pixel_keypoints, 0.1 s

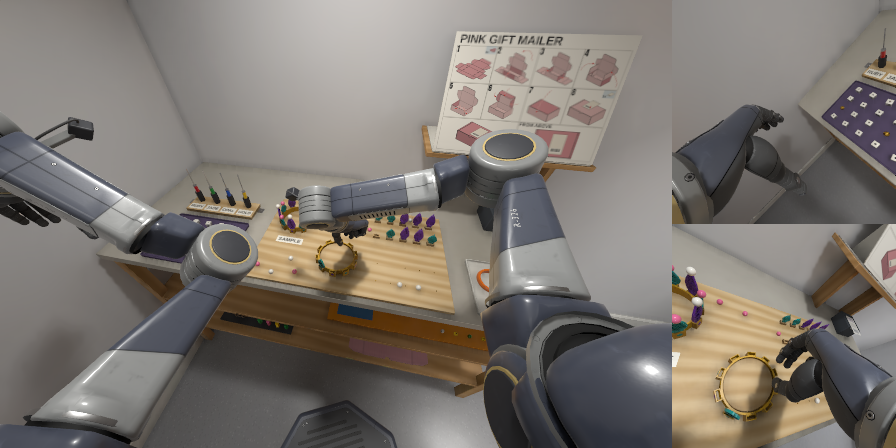R 25 38 636, 0 67 74, 63 -57 52, 23, tips 15 28 124, 24 66 125, 6 65 125, -10 41 64, -22 40 58. L -509 -1 443, 0 71 71, 89 32 -32, 96, tips 15 12 123, 21 -106 124, 4 -106 125, -13 -107 122, -28 -104 102. Base. Camera 593, 0 -70 -71

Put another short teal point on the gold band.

R531461546523517532530500543t500500500i500500500m500500500r500500501l500500501 L179416498256511498225483498
